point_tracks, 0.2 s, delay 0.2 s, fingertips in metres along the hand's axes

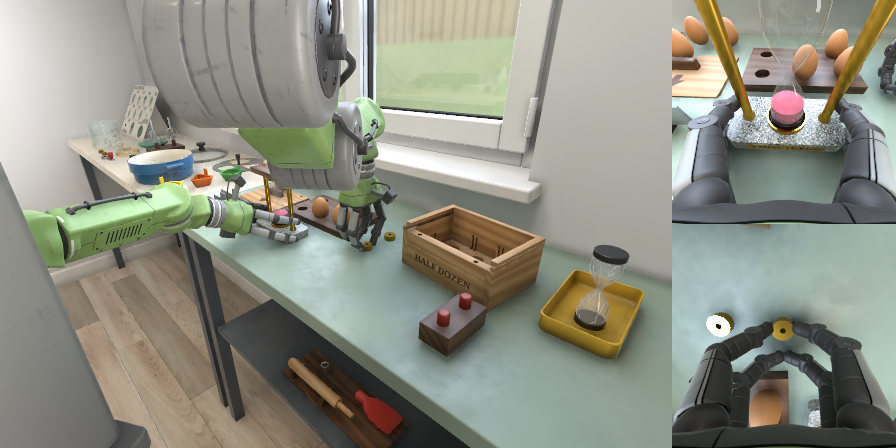R 55 35 796, 4 90 43, -73 32 -60, 19, tips 19 -18 146, 18 17 146, -18 6 143, -18 -7 143. L -145 -7 872, 68 9 73, 68 29 -67, 102, tips 18 63 149, 18 -55 151, -18 -73 146, -18 79 144. Base. Camera 390, -4 -90 -43
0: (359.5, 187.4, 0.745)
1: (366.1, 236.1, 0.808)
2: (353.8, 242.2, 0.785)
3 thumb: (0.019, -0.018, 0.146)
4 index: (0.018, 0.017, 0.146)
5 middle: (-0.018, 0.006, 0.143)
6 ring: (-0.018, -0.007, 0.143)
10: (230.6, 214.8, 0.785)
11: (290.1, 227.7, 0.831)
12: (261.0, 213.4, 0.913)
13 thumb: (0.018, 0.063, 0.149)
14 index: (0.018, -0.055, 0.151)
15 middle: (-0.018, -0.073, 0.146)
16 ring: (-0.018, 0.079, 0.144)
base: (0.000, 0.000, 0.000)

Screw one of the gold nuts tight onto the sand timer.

0: (359.5, 175.8, 0.734)
1: (363.5, 227.0, 0.794)
2: (356.4, 231.0, 0.777)
3 thumb: (0.019, -0.010, 0.143)
4 index: (0.018, 0.006, 0.142)
5 middle: (-0.018, 0.005, 0.142)
6 ring: (-0.018, -0.005, 0.142)
10: (230.6, 214.8, 0.784)
11: (288.2, 226.6, 0.836)
12: (262.7, 214.2, 0.908)
13 thumb: (0.018, 0.058, 0.150)
14 index: (0.018, -0.037, 0.152)
15 middle: (-0.018, -0.049, 0.151)
16 ring: (-0.018, 0.044, 0.152)
